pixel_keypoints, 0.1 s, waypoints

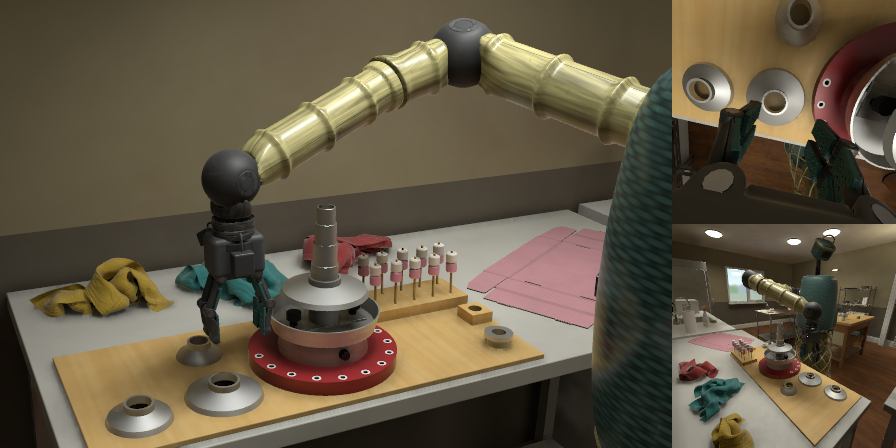R -152 154 1316, 0 96 29, 91 -12 40, 68. Base. Camera 715, 3 -94 -33

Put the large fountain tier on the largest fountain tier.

R389568502363683503417668505 B500500500
